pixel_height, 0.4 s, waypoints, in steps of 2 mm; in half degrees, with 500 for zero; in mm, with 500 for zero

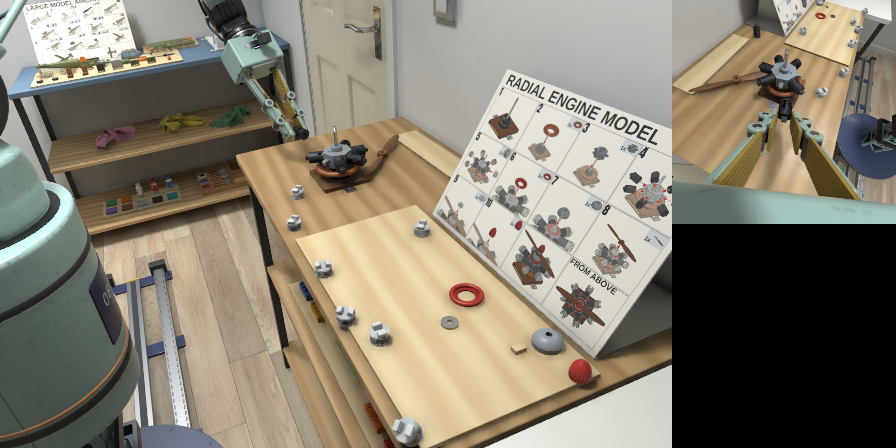R -144 461 1178, 44 74 -51, -77 1 -64, 25. Camera 1353, -5 53 84, 100 9 0

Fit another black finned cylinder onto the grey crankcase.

R303136430495511498499
